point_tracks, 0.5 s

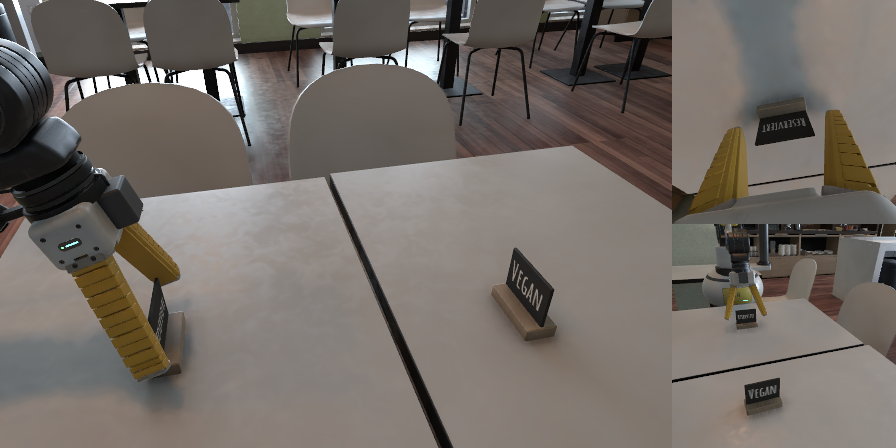R -181 103 507, 30 77 57, -20 -53 82, 111. Camera 1149, -2 -84 -55
0: (96.9, 235.2, 0.439)
1: (156.7, 369.5, 0.453)
2: (168.9, 281.7, 0.561)

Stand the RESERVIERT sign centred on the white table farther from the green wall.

0: (70.0, 178.3, 0.406)
1: (135.1, 325.1, 0.420)
2: (152.5, 240.9, 0.528)
